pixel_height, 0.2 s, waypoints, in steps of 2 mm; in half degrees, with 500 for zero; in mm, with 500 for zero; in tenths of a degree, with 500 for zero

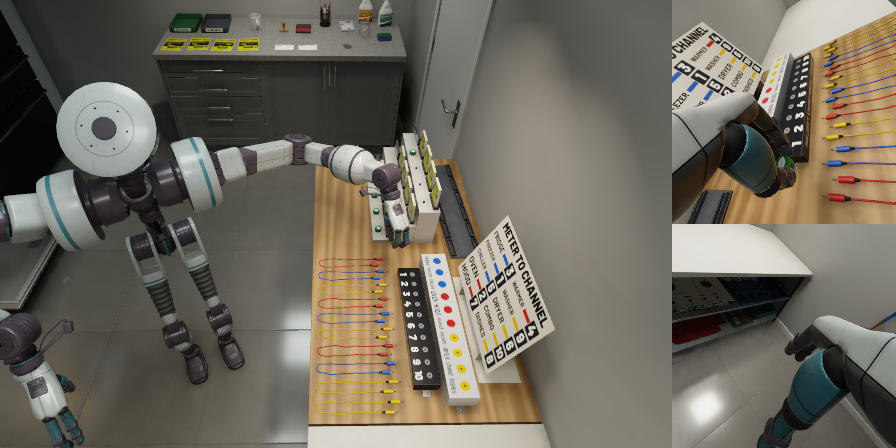R -643 1096 367, 0 100 0, 46 0 -89, 119, tips 21 -14 152, 30 130 154, 6 130 155. L 238 1201 1035, 3 100 -4, -46 5 89, 18, tips 21 -38 153, 30 -75 155, 6 -77 155. Base. Camera 2194, 1 73 68, 100 -1 0

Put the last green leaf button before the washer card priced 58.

R071412549500500500500t500500500 L396227502501518501485t501484496i500510497m500506498 B500500500
